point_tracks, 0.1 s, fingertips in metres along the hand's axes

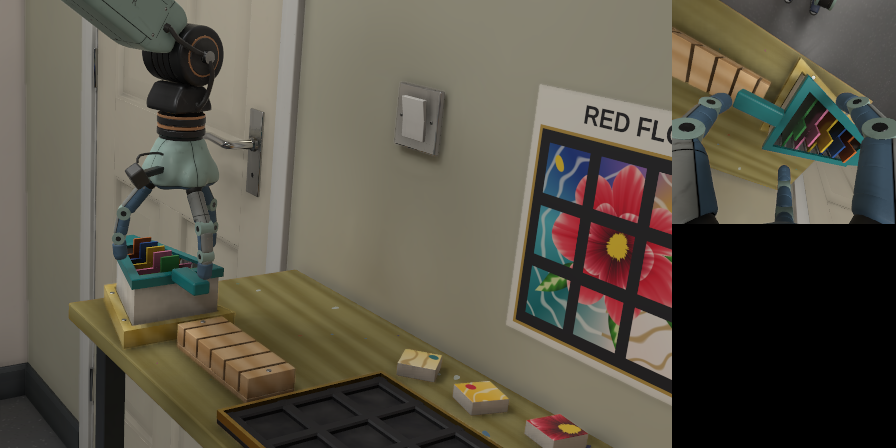R -201 35 1204, -7 96 27, -57 -26 78, 128, tips 0 -72 147, 62 36 147, -63 37 147. Camera 494, 8 -96 -27
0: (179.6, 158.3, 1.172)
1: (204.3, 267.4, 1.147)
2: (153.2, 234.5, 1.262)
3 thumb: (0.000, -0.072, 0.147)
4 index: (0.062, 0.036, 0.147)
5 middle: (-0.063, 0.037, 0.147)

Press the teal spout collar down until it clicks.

0: (176.6, 155.9, 1.178)
1: (198.1, 262.4, 1.160)
2: (153.0, 233.4, 1.263)
3 thumb: (0.000, -0.064, 0.147)
4 index: (0.053, 0.030, 0.147)
5 middle: (-0.054, 0.032, 0.146)
